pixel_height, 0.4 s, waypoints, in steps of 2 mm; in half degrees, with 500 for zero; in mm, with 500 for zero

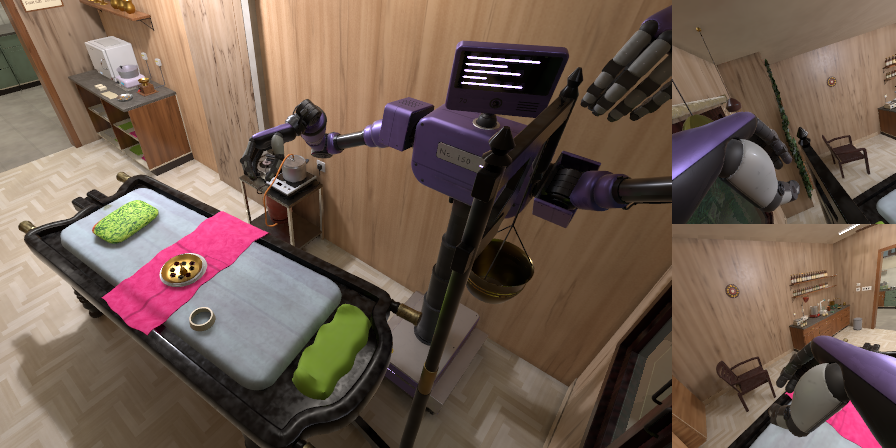R -303 889 1320, -14 66 -74, -99 -8 11, 40, tips 27 49 216, 37 114 219, 7 117 219, -22 118 213, -48 122 191. L 553 341 794, -47 88 -4, 58 35 73, 41, tips 27 -48 217, 37 -114 219, 7 -116 219, -22 -118 213, -48 -123 192. Camera 1664, 0 66 75, 100 0 0

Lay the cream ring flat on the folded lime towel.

R247193347509506501504t500497501i500503500m500500501r500500500l500499500 L597098661500500500504t499502500i500497500m500499500r500500500l500501500
